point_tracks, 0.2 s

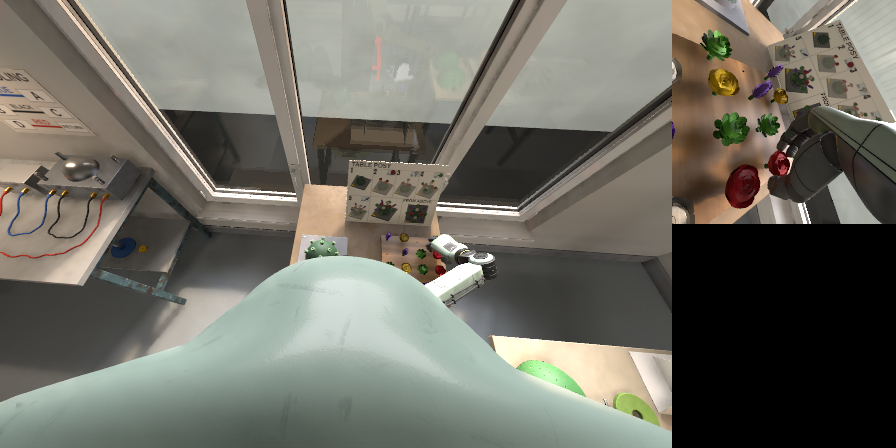R 438 128 959, 27 32 91, -54 -73 42, 43, tips 20 25 149, 31 86 150, 8 87 150, -14 49 80. Base. Camera 943, 0 -49 -87
0: (442.0, 246.6, 0.850)
1: (442.7, 258.8, 0.946)
2: (432.0, 247.2, 0.972)
3: (0.020, 0.025, 0.149)
4: (0.031, 0.086, 0.150)
5: (0.008, 0.087, 0.150)
6: (-0.014, 0.049, 0.080)
base: (0.000, 0.000, 0.000)

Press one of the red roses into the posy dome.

0: (441.8, 246.9, 0.852)
1: (441.9, 258.2, 0.949)
2: (432.6, 248.1, 0.972)
3: (0.020, 0.028, 0.149)
4: (0.031, 0.081, 0.150)
5: (0.008, 0.082, 0.150)
